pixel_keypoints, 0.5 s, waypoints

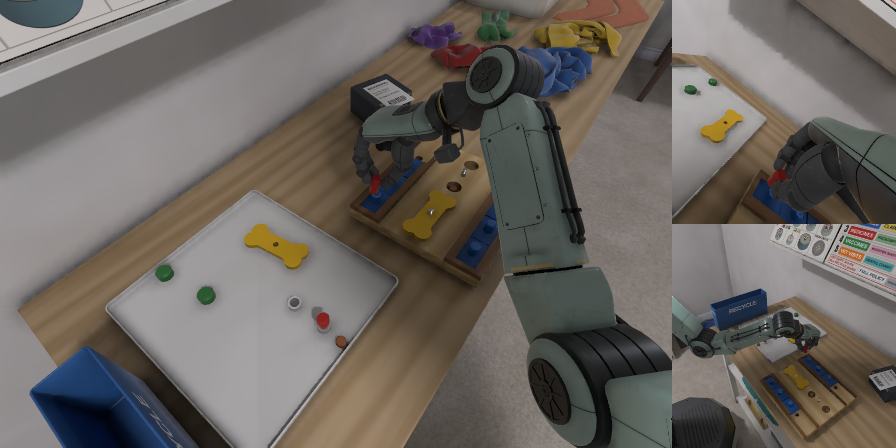R 76 -86 645, -8 60 80, -81 -50 30, 12, tips 19 40 148, 31 72 150, 8 70 149, -13 52 68. Base. Camera 573, -3 -63 -78

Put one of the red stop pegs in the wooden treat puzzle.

R607296650588373640582364634t501508498i499495499m500497498r500499500 B500500500
